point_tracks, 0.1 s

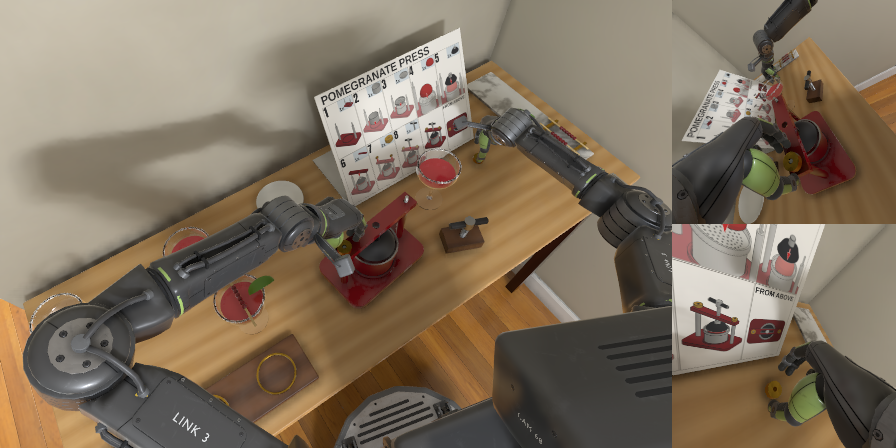R 382 -199 1101, 1 49 87, 21 -85 48, 46, tips 15 16 124, 23 77 125, 6 78 126, -10 40 66, -21 39 59. L 14 37 808, 2 49 87, -69 64 -34, 40, tips 15 -19 125, 24 -74 125, 6 -74 126, -10 -41 66, -21 -39 59. Base. Camera 915, -2 -50 -87
0: (493.7, 115.4, 0.996)
1: (478.7, 157.6, 1.085)
2: (479.8, 138.6, 1.117)
3: (0.015, 0.016, 0.124)
4: (0.023, 0.077, 0.125)
5: (0.006, 0.078, 0.126)
6: (-0.010, 0.040, 0.066)
7: (-0.021, 0.039, 0.059)
10: (341.9, 210.3, 0.703)
11: (331.7, 252.2, 0.798)
12: (352.9, 232.1, 0.818)
13: (0.015, -0.019, 0.125)
14: (0.024, -0.074, 0.125)
15: (0.006, -0.074, 0.126)
16: (-0.010, -0.041, 0.066)
17: (-0.021, -0.039, 0.059)
base: (0.000, 0.000, 0.000)

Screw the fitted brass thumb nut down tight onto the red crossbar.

0: (493.7, 115.3, 0.996)
1: (478.6, 157.6, 1.085)
2: (479.8, 138.5, 1.117)
5: (0.007, 0.078, 0.126)
7: (-0.021, 0.039, 0.058)
10: (341.8, 210.5, 0.703)
11: (334.8, 254.6, 0.795)
12: (350.1, 230.6, 0.820)
